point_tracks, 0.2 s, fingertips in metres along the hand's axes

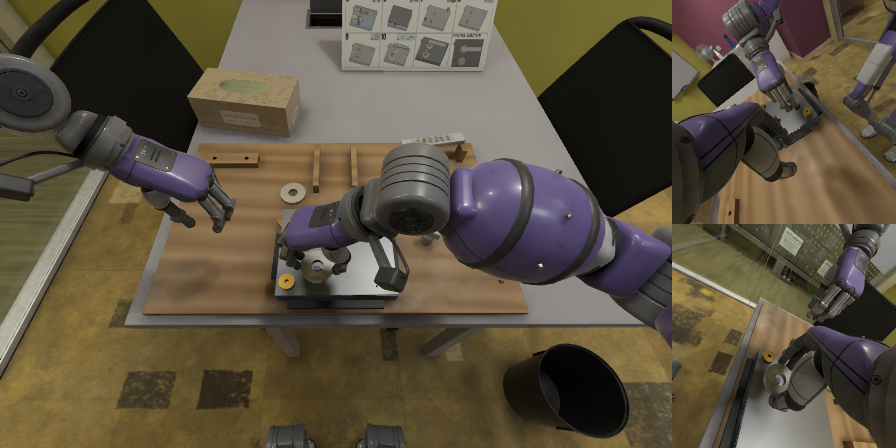R -30 61 461, 0 54 84, -97 -22 14, 46, tips 15 15 124, 23 76 125, 7 76 125, -10 42 56. L -199 -5 447, 0 53 85, -100 0 0, 27, tips 15 -26 124, 24 -68 126, 6 -68 126, -10 -40 66. Base. Head 0 58. Camera 1246, 0 -53 -85
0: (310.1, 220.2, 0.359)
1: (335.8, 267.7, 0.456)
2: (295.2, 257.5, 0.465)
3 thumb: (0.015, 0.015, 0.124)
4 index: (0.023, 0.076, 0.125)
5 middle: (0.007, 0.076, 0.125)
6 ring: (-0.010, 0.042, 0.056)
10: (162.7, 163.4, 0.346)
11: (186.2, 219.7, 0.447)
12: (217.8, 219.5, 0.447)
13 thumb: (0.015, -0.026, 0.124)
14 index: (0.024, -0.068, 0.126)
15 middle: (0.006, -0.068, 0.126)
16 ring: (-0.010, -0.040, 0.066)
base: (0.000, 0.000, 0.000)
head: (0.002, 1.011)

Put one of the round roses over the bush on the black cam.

0: (310.5, 223.3, 0.365)
1: (331.2, 268.4, 0.463)
2: (300.1, 260.5, 0.470)
3 thumb: (0.015, 0.024, 0.123)
4 index: (0.023, 0.071, 0.124)
5 middle: (0.007, 0.072, 0.124)
6 ring: (-0.010, 0.041, 0.057)
10: (162.7, 163.2, 0.346)
11: (186.0, 219.5, 0.447)
12: (218.0, 219.4, 0.447)
14 index: (0.024, -0.069, 0.126)
15 middle: (0.006, -0.069, 0.126)
16 ring: (-0.010, -0.040, 0.065)
base: (0.000, 0.000, -0.001)
